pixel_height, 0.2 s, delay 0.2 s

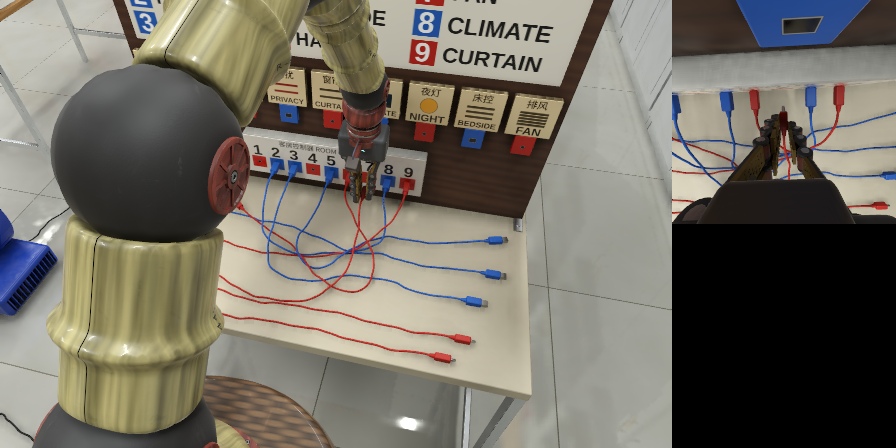R 52 717 739, 3 99 10, 97 0 -24, 12. Camera 820, -1 74 67, 100 1 0

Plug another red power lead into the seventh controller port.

R363187101501499500488
